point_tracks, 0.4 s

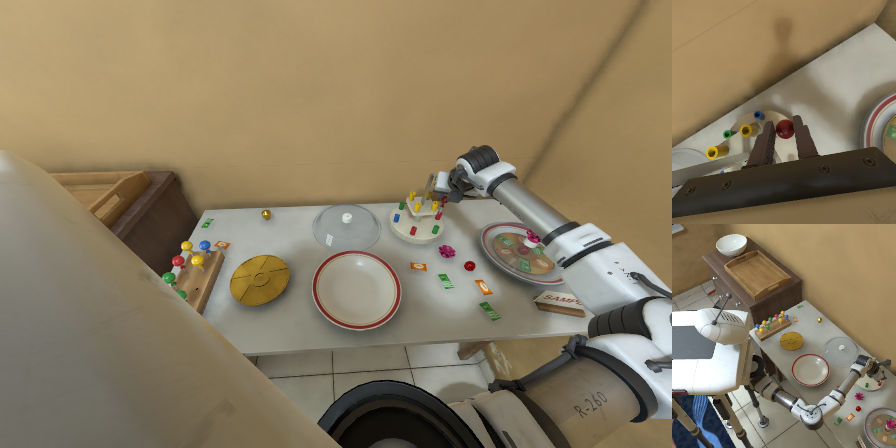R 349 -89 706, 18 18 97, 96 20 -22, 26. Base. Head 34 44. Camera 1332, 0 -72 -69
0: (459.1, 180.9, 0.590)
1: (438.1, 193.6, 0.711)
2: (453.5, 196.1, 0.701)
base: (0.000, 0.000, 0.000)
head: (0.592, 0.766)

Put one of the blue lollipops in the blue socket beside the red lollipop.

0: (459.1, 180.9, 0.590)
1: (435.6, 193.2, 0.712)
2: (456.0, 196.4, 0.699)
